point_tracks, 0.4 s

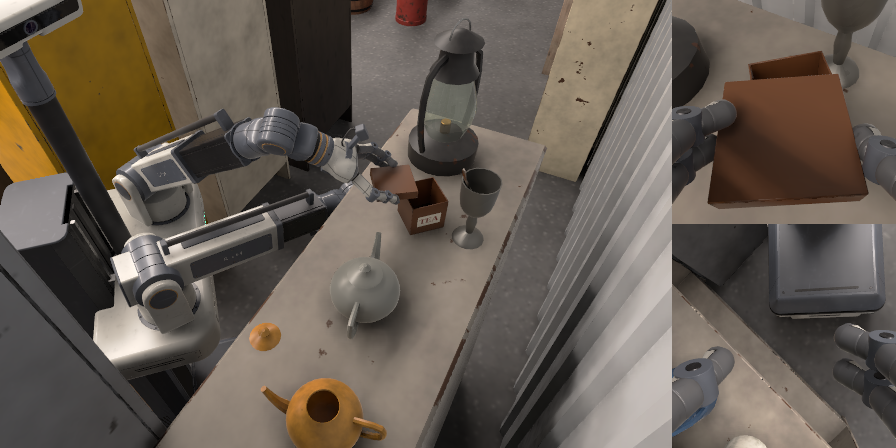R -44 117 1389, -37 77 51, -29 -62 73, 59, tips 0 -39 146, 12 37 147, -12 37 147. L 104 -88 950, 84 29 47, 5 80 -59, 71, tips 0 48 145, 12 -36 146, -12 -45 147. Camera 2069, -4 -67 -74
0: (335.1, 231.9, 1.328)
1: (323.3, 273.5, 1.360)
2: (315.9, 254.6, 1.418)
3: (0.000, -0.039, 0.146)
4: (0.012, 0.037, 0.147)
5: (-0.012, 0.037, 0.147)
10: (337.1, 156.6, 0.894)
11: (390.9, 196.3, 0.923)
12: (385.5, 161.5, 0.977)
13: (0.000, 0.048, 0.145)
14: (0.012, -0.036, 0.146)
15: (-0.012, -0.045, 0.147)

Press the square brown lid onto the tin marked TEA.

0: (335.2, 231.9, 1.328)
1: (323.4, 273.6, 1.360)
2: (315.9, 254.6, 1.418)
4: (0.012, 0.038, 0.147)
5: (-0.012, 0.038, 0.147)
10: (352.0, 167.5, 0.888)
11: (405.4, 198.1, 0.933)
12: (394.7, 169.5, 0.977)
13: (0.000, 0.043, 0.145)
15: (-0.012, -0.039, 0.146)
